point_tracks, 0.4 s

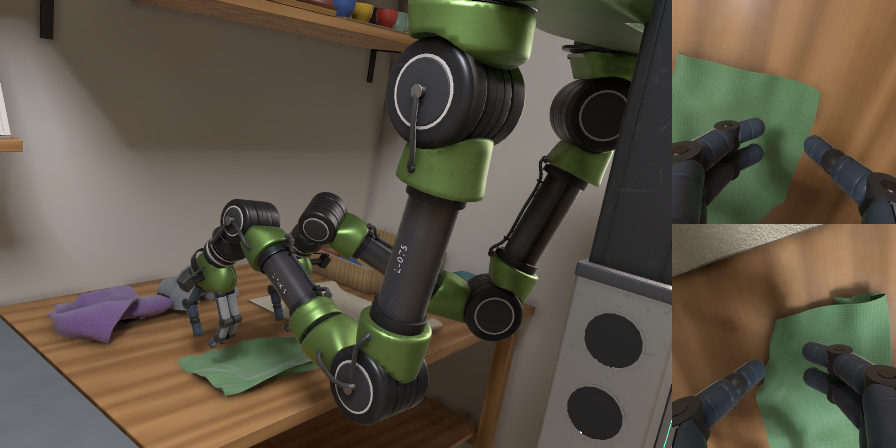R -98 186 1198, -13 96 24, 64 27 -72, 29, tips 0 -24 146, 12 23 147, -12 23 147. L -229 195 1083, -13 96 24, -83 -24 51, 31, tips 0 25 146, 12 -24 147, -12 -24 146. Base. Camera 533, 13 -96 -23
0: (292.4, 259.4, 1.170)
1: (278.3, 312.1, 1.216)
2: (293.0, 321.5, 1.181)
3: (0.000, -0.024, 0.146)
4: (0.012, 0.023, 0.147)
5: (-0.012, 0.023, 0.147)
10: (212.9, 268.6, 1.055)
11: (197.0, 327.2, 1.096)
12: (217.6, 336.7, 1.070)
13: (0.000, 0.025, 0.146)
14: (0.012, -0.024, 0.147)
15: (-0.012, -0.024, 0.146)
base: (0.000, 0.000, 0.000)

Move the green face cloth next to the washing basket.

0: (288.0, 260.6, 1.170)
1: (273.7, 313.3, 1.216)
2: (288.2, 323.0, 1.180)
3: (0.000, -0.025, 0.146)
10: (208.4, 269.8, 1.058)
11: (192.8, 328.2, 1.099)
12: (213.1, 337.7, 1.073)
14: (0.012, -0.023, 0.147)
15: (-0.012, -0.023, 0.146)
